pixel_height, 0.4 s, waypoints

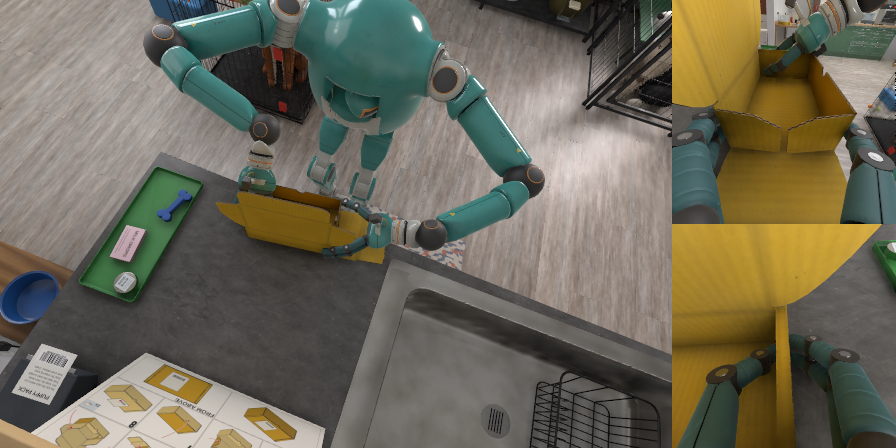R -152 805 338, -16 64 -75, -98 1 21, 4, tips 0 -10 144, 12 11 146, -12 11 146. L 60 790 332, -92 33 20, 21 0 98, 126, tips 0 74 145, 12 -73 146, -12 -72 147. Base. Camera 829, 7 92 39, 100 -8 0

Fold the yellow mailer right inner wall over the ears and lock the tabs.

R250219033505502499496t500512494i500488495m500489495 L334225041500503500488t500496501i500501500m500502501 B500500500
